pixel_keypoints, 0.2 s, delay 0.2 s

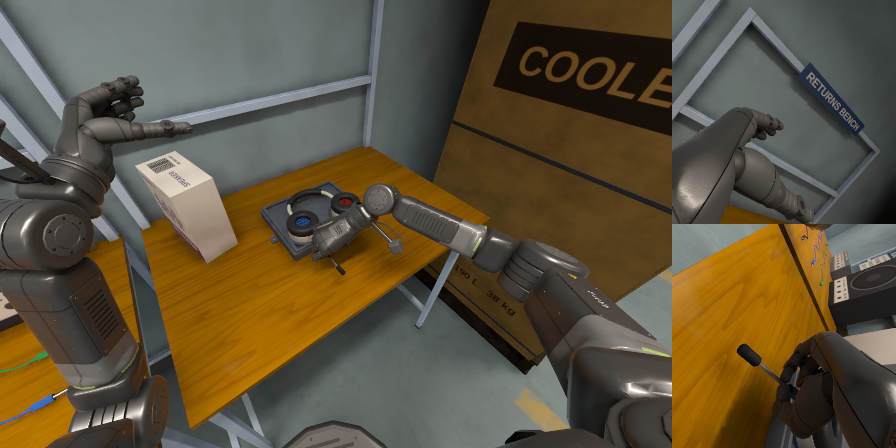R -30 79 681, -27 42 86, -83 35 -43, 0, tips 17 37 106, 20 53 108, 7 44 67, -10 41 60, -21 40 54. L -261 -171 375, 59 -55 59, 77 62 -19, 96, tips 15 12 123, 21 -106 124, 4 -106 125, -13 -107 122, -28 -104 102. Base. Camera 576, 0 -72 -70

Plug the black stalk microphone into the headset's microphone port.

R499517509490540508483545507t500501500i500498499m500500500r500500500l500500500 L220367500 B500500500
